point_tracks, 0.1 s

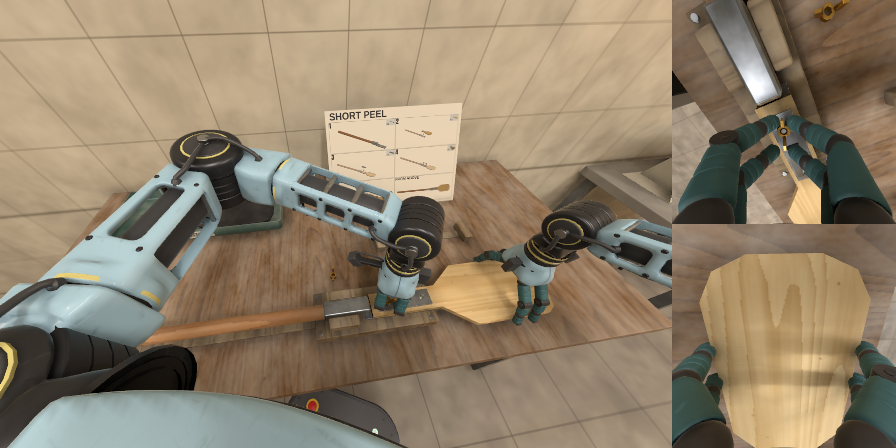R 390 146 529, 0 66 75, 14 75 -65, 112, tips 18 -74 125, 19 77 124, -19 77 123, -19 -75 125. L 111 151 472, 0 66 75, 27 -73 63, 7, tips 18 11 131, 19 -12 131, -19 -12 131, -19 13 131. Base. Head 17 49. Camera 1356, 0 -66 -75
0: (534.6, 257.5, 0.439)
1: (484.7, 261.1, 0.572)
2: (519.5, 313.3, 0.486)
3: (0.018, -0.074, 0.125)
4: (0.019, 0.077, 0.124)
5: (-0.019, 0.077, 0.123)
6: (-0.019, -0.075, 0.125)
10: (399.9, 265.6, 0.381)
11: (388.4, 289.2, 0.480)
12: (386.9, 301.0, 0.463)
13: (0.018, 0.011, 0.131)
14: (0.019, -0.012, 0.131)
15: (-0.019, -0.012, 0.131)
16: (-0.019, 0.013, 0.131)
base: (0.000, 0.000, 0.000)
head: (0.301, 0.852)

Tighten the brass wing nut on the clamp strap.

0: (534.2, 258.2, 0.440)
1: (484.4, 261.5, 0.573)
2: (518.9, 313.6, 0.488)
3: (0.018, -0.042, 0.134)
4: (0.020, 0.036, 0.134)
5: (-0.018, 0.033, 0.133)
6: (-0.018, -0.050, 0.132)
10: (398.9, 268.3, 0.388)
11: (387.6, 292.6, 0.485)
12: (386.5, 301.3, 0.472)
13: (0.018, 0.005, 0.132)
14: (0.019, -0.007, 0.131)
15: (-0.019, -0.007, 0.131)
16: (-0.019, 0.008, 0.131)
